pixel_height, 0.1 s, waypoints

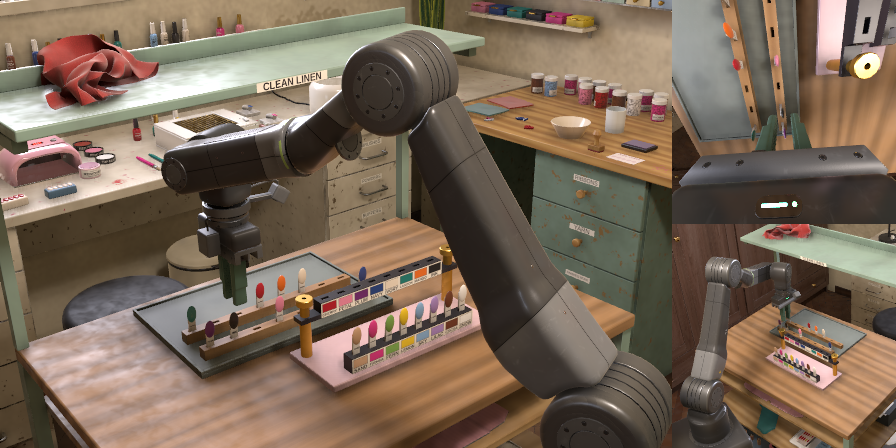R -172 601 1152, 1 100 0, 59 -1 -81, 19. Base. Camera 706, -1 39 92, 100 3 0

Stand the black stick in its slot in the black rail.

R230300090501500501500 B500501500
